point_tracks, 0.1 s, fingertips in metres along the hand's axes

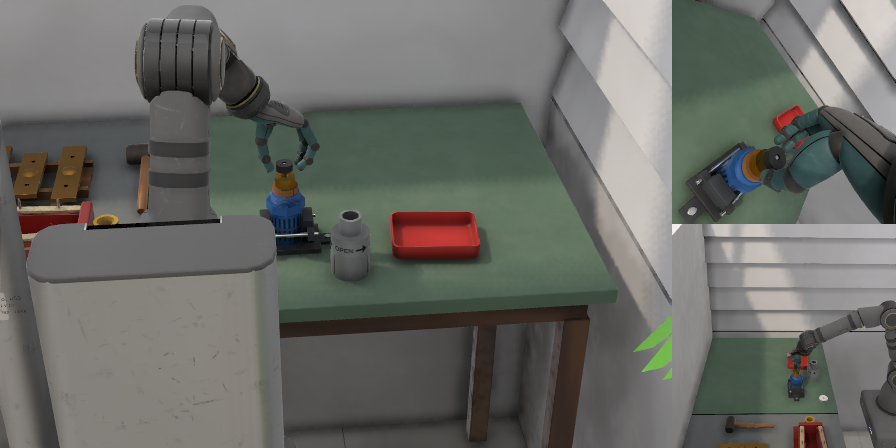R -75 -89 1634, -1 85 53, 96 -15 25, 32, tips 13 17 104, 20 62 106, 5 62 105. Base. Camera 935, -1 -85 -53
0: (282.2, 86.6, 1.570)
1: (266.3, 164.0, 1.627)
2: (301.0, 159.3, 1.640)
3 thumb: (0.013, 0.017, 0.104)
4 index: (0.020, 0.062, 0.106)
5 middle: (0.005, 0.062, 0.105)
base: (0.000, 0.000, 0.000)

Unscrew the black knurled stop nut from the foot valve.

0: (281.6, 86.8, 1.570)
1: (267.7, 158.2, 1.643)
2: (300.1, 165.2, 1.625)
